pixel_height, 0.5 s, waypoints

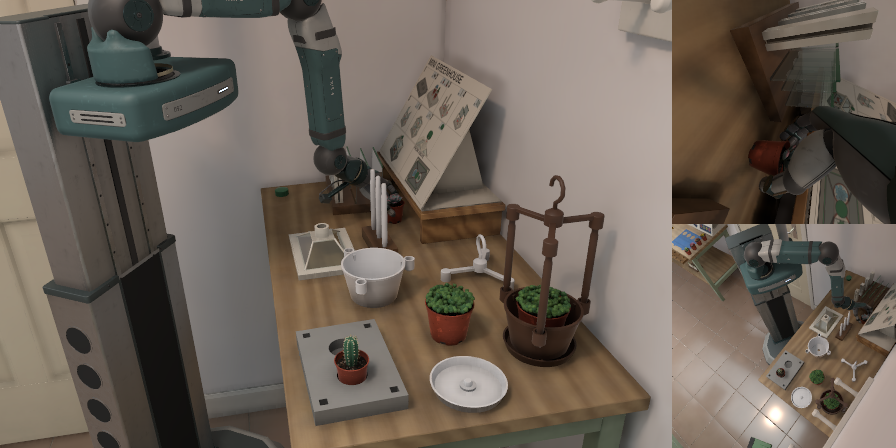R 110 610 1356, 67 74 -11, 16 0 99, 63, tips 15 8 124, 21 86 126, 4 86 126. Base. Camera 652, -2 43 90, 100 5 0

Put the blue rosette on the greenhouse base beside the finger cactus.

R391205041500500500490t500505500i500495500m500495500 B500500500
